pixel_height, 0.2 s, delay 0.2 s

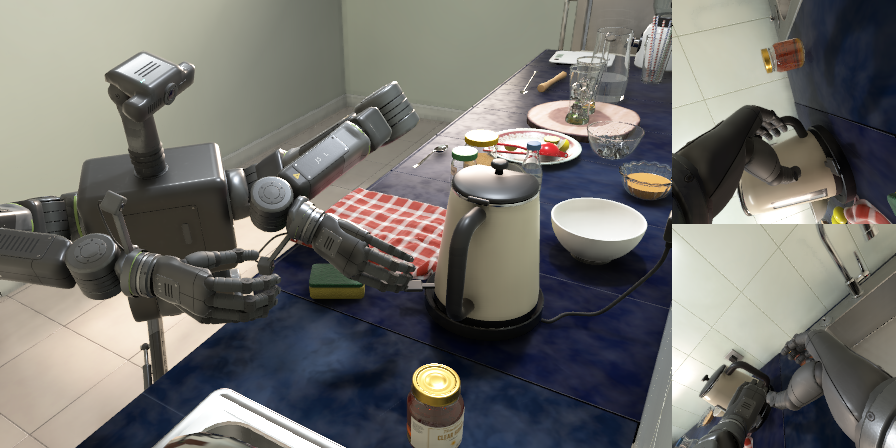R -128 440 656, 89 14 44, 45 0 -89, 64, tips 15 7 125, 21 86 125, 4 86 125, -13 87 122, -27 89 109. L 62 536 780, 83 48 28, -33 1 94, 60, tips 15 -9 125, 21 -84 125, 4 -84 125, -13 -85 122, -27 -87 109. Camera 654, -3 50 87, 100 5 0

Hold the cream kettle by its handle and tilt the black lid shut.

R258268215500500500501t500499500m500500500r500499500l500500500 L388253097499481504501t500500500i500501500m500501500r500500500
